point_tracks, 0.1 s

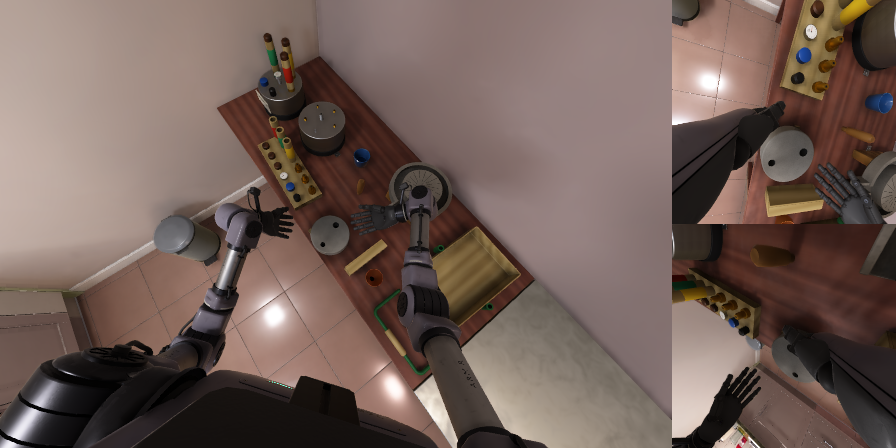R 67 -23 766, -96 16 -21, -20 10 98, 28, tips 55 104 74, 30 140 102, 5 153 102, -20 145 98, -44 120 89. L -116 -12 751, 95 6 31, 31 -5 -95, 30, tips 56 -104 74, 30 -143 97, 5 -153 102, -20 -145 97, -44 -123 85. Base. Camera 1722, 0 -31 -95
0: (386.7, 211.1, 0.791)
1: (356.6, 215.3, 0.743)
2: (352.6, 217.1, 0.789)
3: (0.055, 0.104, 0.074)
4: (0.030, 0.140, 0.102)
5: (0.005, 0.153, 0.102)
6: (-0.020, 0.145, 0.098)
7: (-0.044, 0.120, 0.089)
10: (262.7, 216.8, 0.714)
11: (301.5, 218.8, 0.727)
12: (299.1, 219.7, 0.774)
13: (0.056, -0.104, 0.074)
14: (0.030, -0.143, 0.097)
15: (0.005, -0.153, 0.102)
16: (-0.020, -0.145, 0.097)
17: (-0.044, -0.123, 0.085)
base: (0.000, 0.000, 0.000)

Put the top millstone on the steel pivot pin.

0: (386.7, 211.2, 0.791)
1: (356.6, 215.4, 0.743)
2: (352.6, 217.2, 0.789)
4: (0.030, 0.142, 0.098)
5: (0.005, 0.153, 0.103)
7: (-0.044, 0.122, 0.085)
10: (263.6, 226.3, 0.721)
11: (301.6, 222.5, 0.723)
12: (300.6, 223.7, 0.772)
14: (0.030, -0.144, 0.097)
17: (-0.044, -0.124, 0.084)
